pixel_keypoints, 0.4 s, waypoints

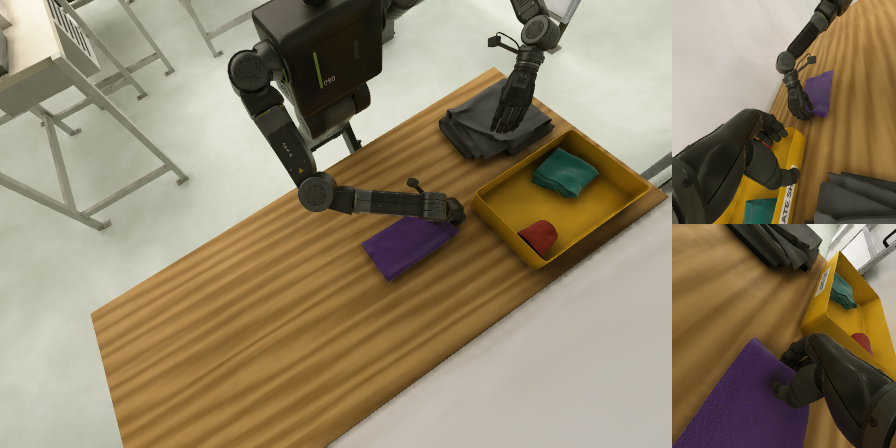R 341 -16 1027, 4 46 89, 85 -48 21, 23, tips 15 29 123, 21 66 125, 4 68 125, -12 66 122, -28 68 109. L 469 -299 917, 4 57 82, 44 -75 50, 52, tips 15 -13 124, 21 -81 125, 4 -81 125, -13 -81 122, -28 -83 110. Base. Camera 1786, -14 -40 -91

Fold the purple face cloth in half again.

R614463501599496502606490500t501506500i500494499m500496500r500495500l500495500 L677287500662335498657355502i500500500r500500500l500500500 B500500500
